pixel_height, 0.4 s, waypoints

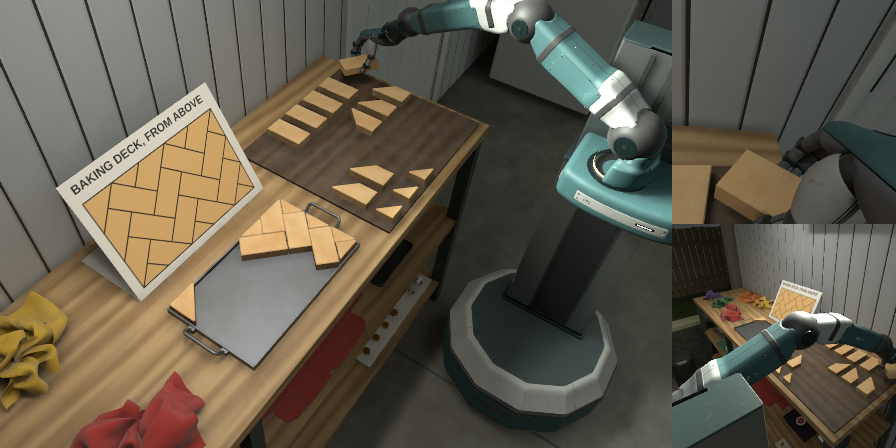R 97 1041 1531, -35 93 -10, -35 -3 93, 47, tips 15 15 124, 21 77 125, 4 78 125. Base. Camera 1114, 2 76 65, 100 -3 0

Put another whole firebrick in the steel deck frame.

R395088072499497500486t502524495i500484497m500491498 B500500500
